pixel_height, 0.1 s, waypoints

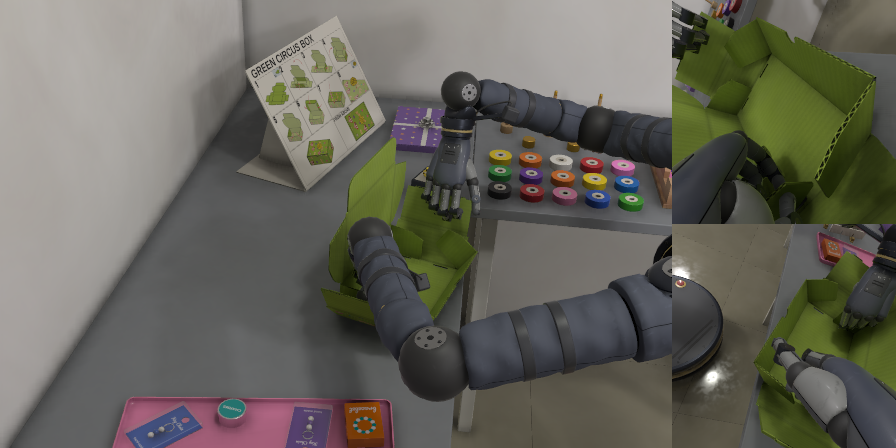R 253 843 1401, 24 94 22, -43 31 -85, 0, tips 64 96 79, 23 81 105, 5 84 111, -13 78 106, -32 68 91. L 57 934 1192, -34 94 4, -50 -15 -85, 0, tips 22 -37 105, 19 -51 106, 7 -45 62, -10 -43 56, -22 -42 51. Base. Camera 962, 0 54 84, 100 -1 0

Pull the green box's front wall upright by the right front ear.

R461214090501500501500i500500500m500499500r500500500l500501500 L362311015498500499501t499478485i505520484m500500501r500501500l501500500 B500500500
